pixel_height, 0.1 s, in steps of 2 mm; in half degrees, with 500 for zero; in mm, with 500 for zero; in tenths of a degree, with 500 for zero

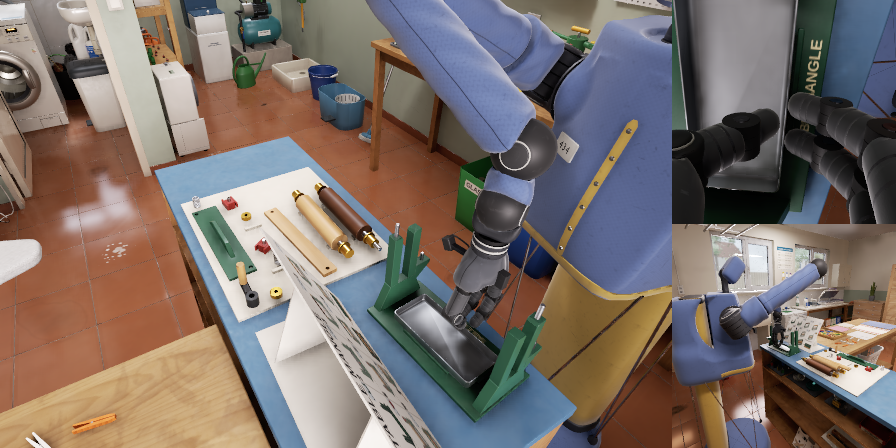R 250 654 529, -3 100 -1, 80 3 59, 5, tips 0 -15 175, 15 12 177, -15 12 177. Base. Camera 1595, 0 62 78, 100 0 0

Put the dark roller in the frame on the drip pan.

R467299493500501501534t500480501i500520501m500521501 B500500500
